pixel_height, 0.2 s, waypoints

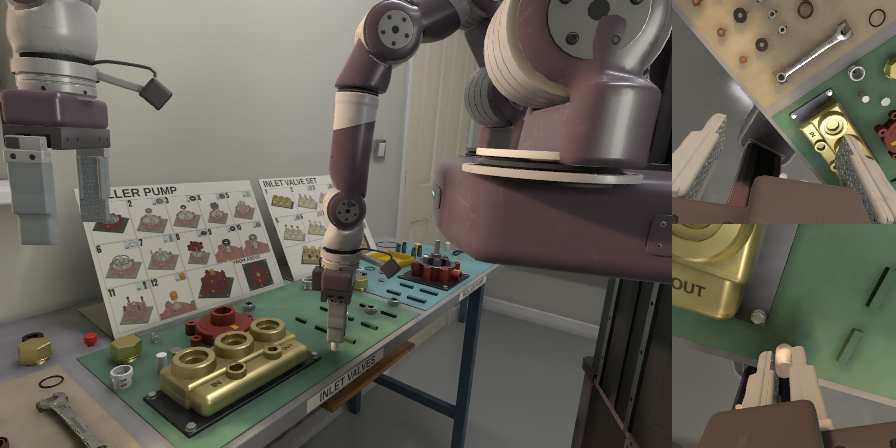R 17 330 661, -1 100 0, 14 0 99, 14. L -268 93 407, 0 100 0, -10 0 100, 94. Base. Camera 378, 1 20 98, 100 -5 0

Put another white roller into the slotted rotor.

R335306093500500500486 L070219285 B500500500
